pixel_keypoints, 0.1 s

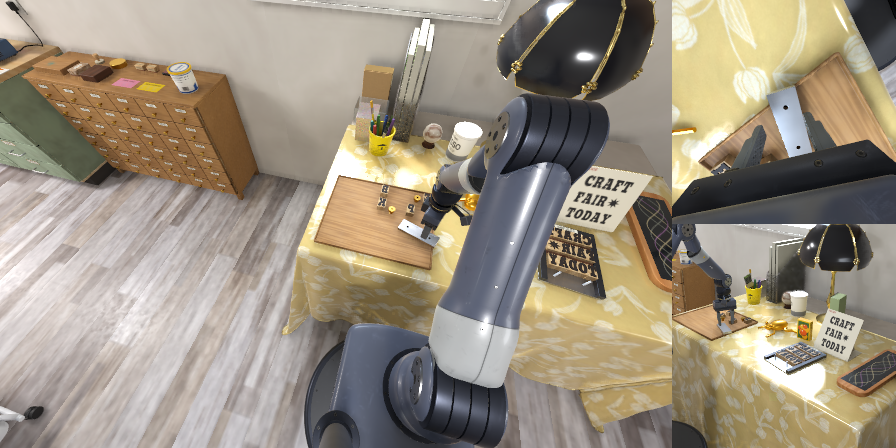R 302 14 823, 3 57 82, -60 67 -44, 56. Base. Camera 751, 0 -56 -83

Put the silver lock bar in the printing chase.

R600469505594493504584516504 B500500500
